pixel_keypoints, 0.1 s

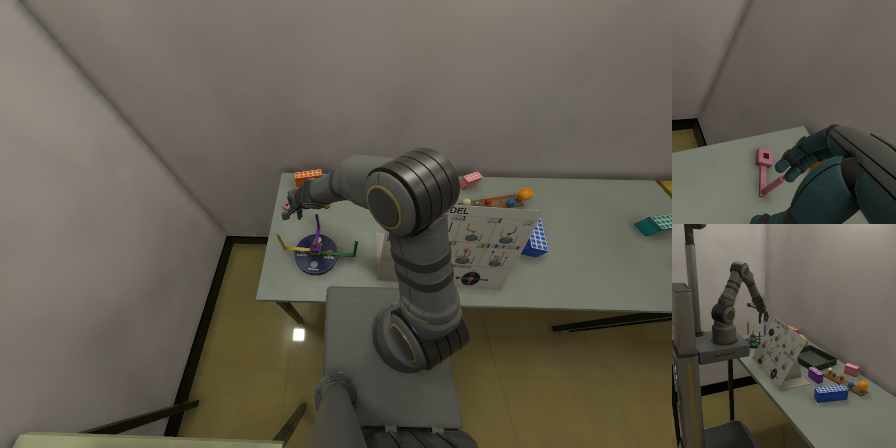R -134 -44 750, -12 56 82, -45 -76 46, 43, tips 12 12 104, 18 67 105, 4 67 105. Base. Camera 752, 0 -52 -86

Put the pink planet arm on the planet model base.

R456436530458484524455460532t500500500i500501500m500500500 B500500500
